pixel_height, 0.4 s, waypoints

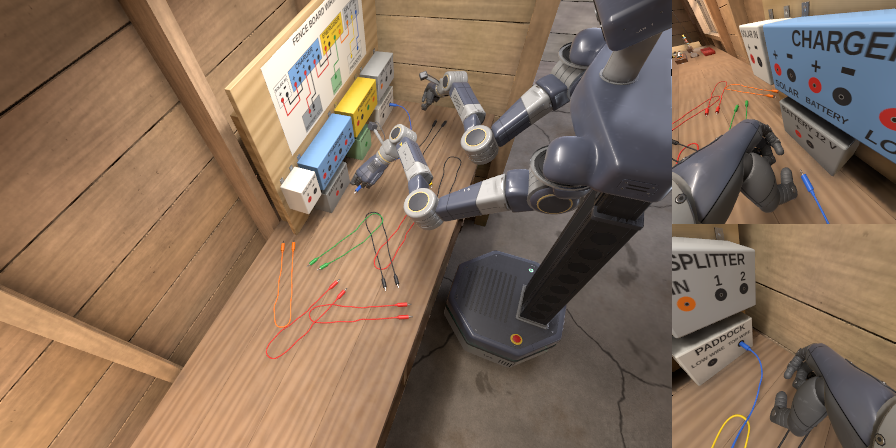R 210 932 1226, -43 90 7, 16 0 99, 11, tips 18 29 106, 18 65 108, 6 44 74, -10 40 66, -21 39 60. L -67 951 873, -33 88 34, 72 0 70, 10, tips 17 -29 106, 17 -65 108, 6 -44 74, -10 -40 66, -21 -39 60. Base. Camera 1047, -13 81 58, 99 16 0

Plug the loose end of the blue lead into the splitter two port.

R421104114500500500501t500500500i500500500m500500500r500500500l500500499 L359183047504489504501t500500500i500500500m500500500r500501500l500500500 B500500500
